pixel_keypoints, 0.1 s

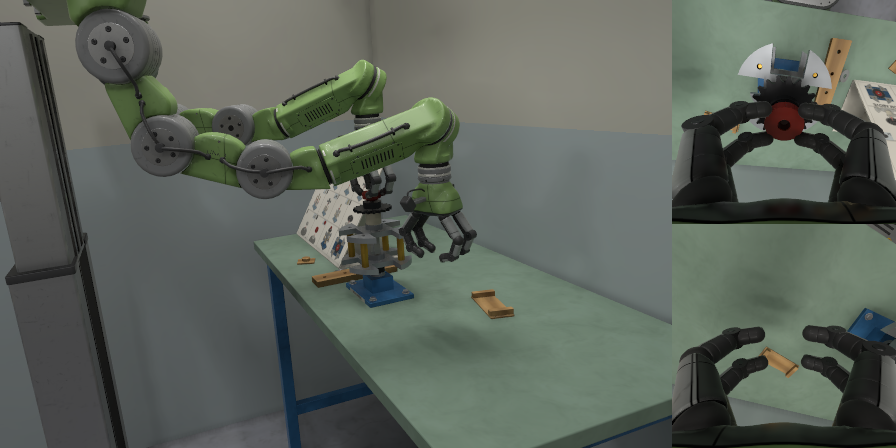R 193 64 1033, 9 96 26, -69 -13 71, 36, tips 18 -26 130, 18 26 130, -18 27 131, -18 -26 131. L 82 -62 1233, 7 97 25, -43 -20 88, 25, tips 18 21 130, 18 -20 131, -18 -19 130, -18 19 131. Base. Camera 485, -8 -97 -25

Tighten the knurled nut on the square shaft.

R598457500611553502589545498t500500501i500500500m500501500r500500500 L532379500535456496535460504t500494497i500512494m500510495r500489494 B500500500
